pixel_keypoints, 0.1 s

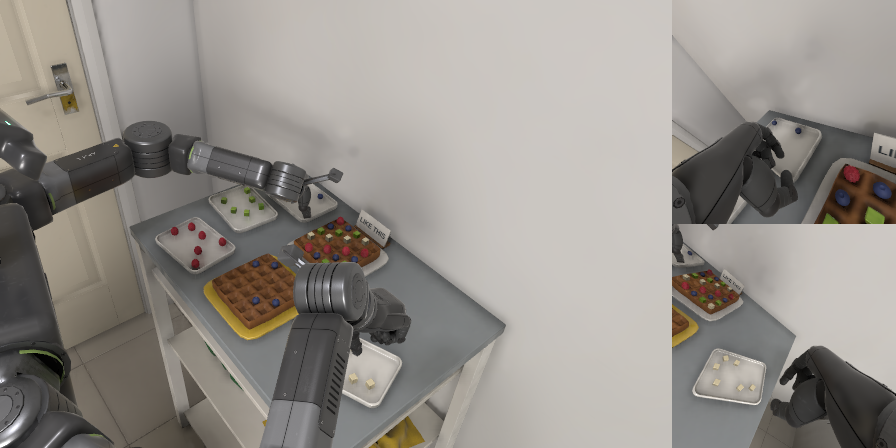R 48 181 816, -7 77 63, 74 -39 55, 12, tips 15 27 125, 15 66 126, 6 44 74, -10 40 66, -22 39 60. L -70 -40 1277, 15 64 75, 12 74 -66, 9, tips 18 -29 106, 18 -64 108, 6 -43 74, -10 -40 66, -22 -39 59. Base. Camera 827, 6 -77 -63

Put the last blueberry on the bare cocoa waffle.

R538593500523680502536666498t500500500i500500500m500500500r500500500l500500500 L466411523478470523474454525t500500500i500500500m500500500r500500500l501500499 B500500500
